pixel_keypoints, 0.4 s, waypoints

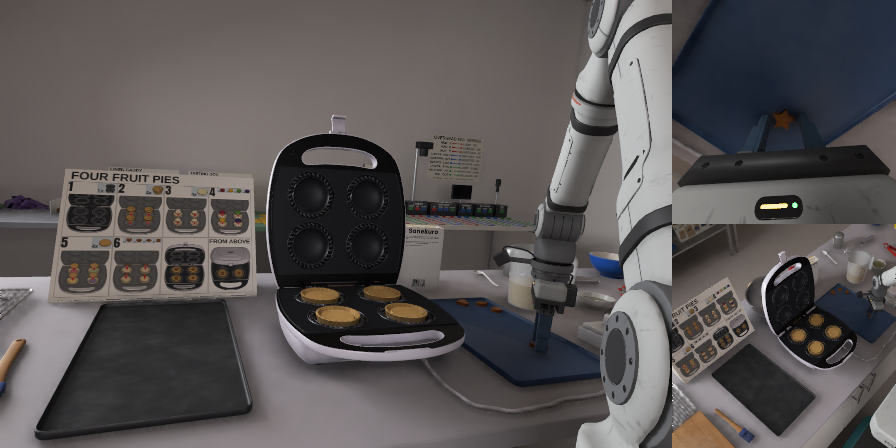R 380 217 803, -7 99 15, 37 -11 92, 41. Base. Camera 327, 7 -99 -15

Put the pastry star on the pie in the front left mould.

R711581500703682503700666497 B500500500
